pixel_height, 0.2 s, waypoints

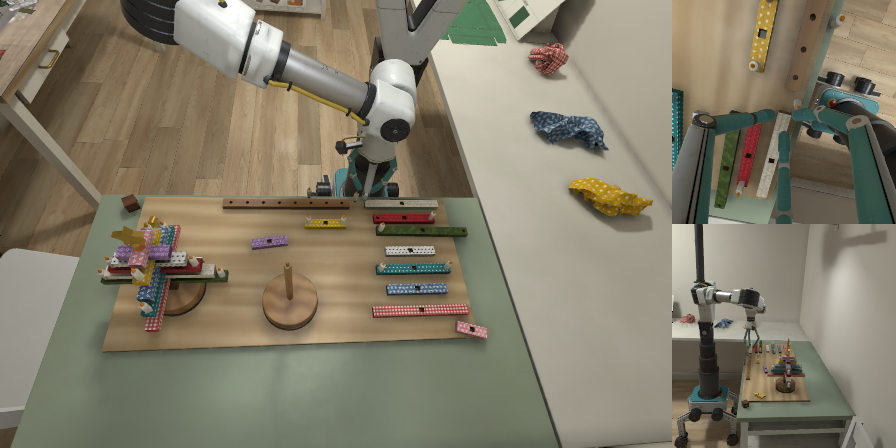R 134 657 493, 1 100 -1, 21 1 98, 25, tips 0 -19 199, 16 9 199, -16 9 199. Base. Camera 740, 8 85 51, 100 -9 0

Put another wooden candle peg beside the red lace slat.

R357186078501498501499t500501500i499500500m501500500 B500500500
